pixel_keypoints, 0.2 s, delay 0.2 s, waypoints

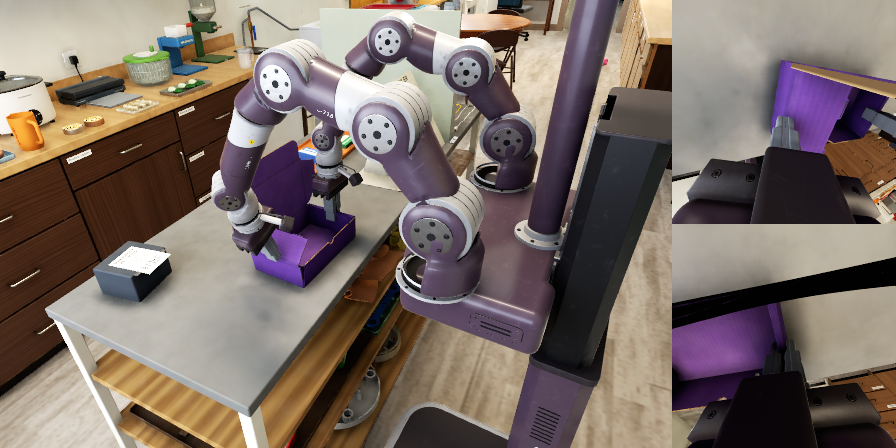R -8 -26 1195, 6 84 55, 53 -49 69, 8. L -142 68 1006, 25 59 77, 47 -77 44, 0. Base. Camera 673, -5 -84 -53

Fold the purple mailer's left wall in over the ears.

R493424500494487503498481498 L414499500443530508430561493 B500500500
